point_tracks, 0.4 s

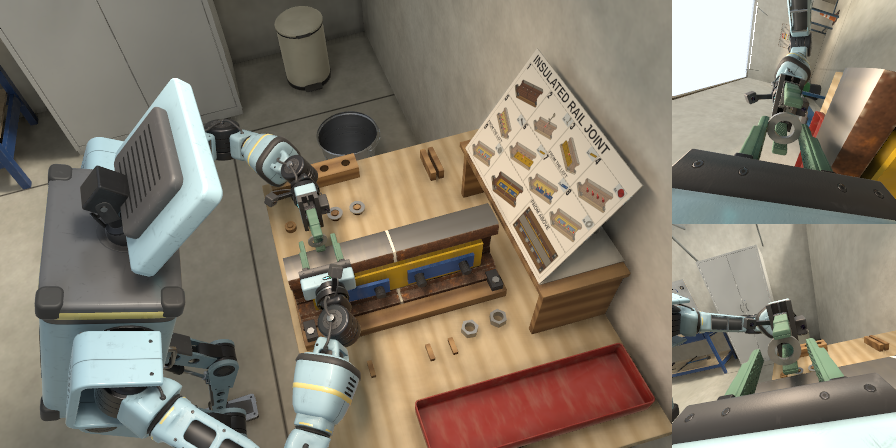R -39 44 1304, -22 -77 60, 97 -24 5, 61. L -38 35 1309, 24 76 -60, 10 60 79, 41. Base. Camera 1316, -12 -60 -79
0: (328.9, 288.3, 1.232)
1: (299.5, 247.5, 1.302)
2: (334.9, 238.5, 1.306)
10: (306.3, 199.0, 1.381)
11: (319.5, 246.6, 1.333)
12: (315.9, 230.6, 1.284)
base: (0.000, 0.000, 0.000)

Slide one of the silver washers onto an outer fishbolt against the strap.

0: (328.7, 287.5, 1.234)
1: (306.4, 245.0, 1.305)
2: (327.8, 239.6, 1.307)
10: (306.3, 199.0, 1.381)
11: (319.2, 245.1, 1.328)
12: (316.3, 232.2, 1.289)
